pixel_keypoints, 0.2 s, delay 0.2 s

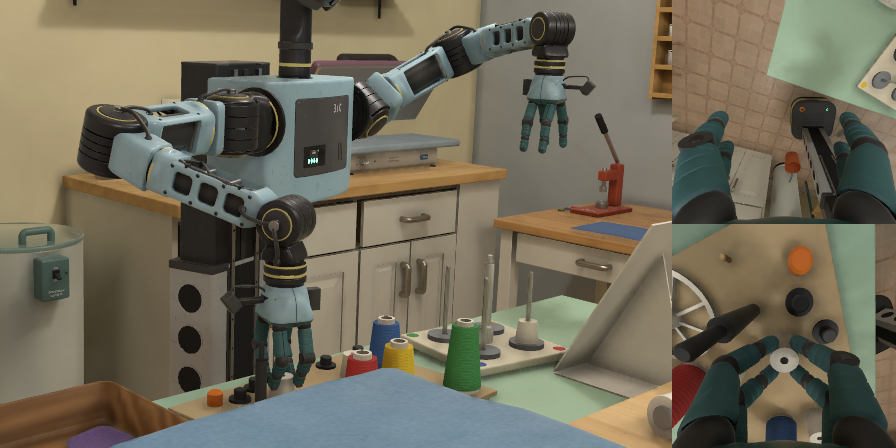R -76 212 1436, -4 98 18, -44 -18 88, 10, tips 19 -13 131, 19 14 131, -19 14 131, -19 -14 131. L 410 -160 2014, -3 98 19, -49 15 -86, 112, tips 19 66 131, 19 -66 131, -19 -66 131, -19 66 131. Base. Camera 524, 3 -98 -19

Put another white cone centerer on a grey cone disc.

R448587498449714501442707495t500505498i500493497m500494498r500508497 L710287500695382500716374500 B500500500
